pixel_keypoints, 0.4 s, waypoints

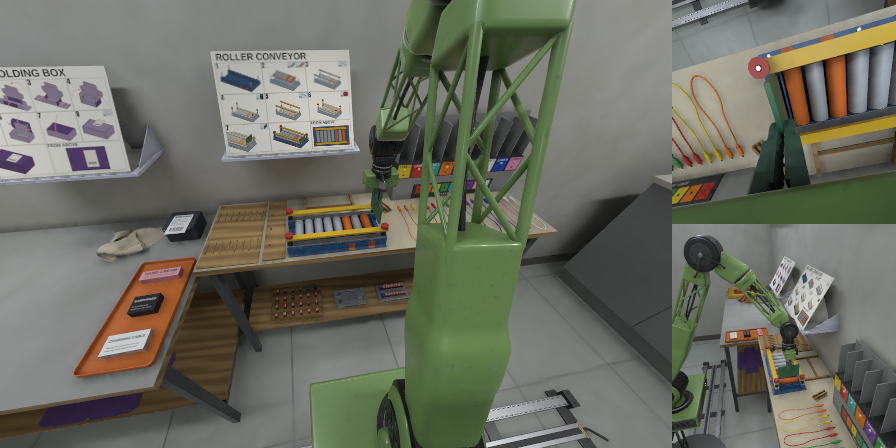R 151 -70 832, 0 75 66, -99 10 -11, 5. Base. Camera 627, 0 -75 -66

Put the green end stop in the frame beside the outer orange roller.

R542441529539481526536481527 B500501500
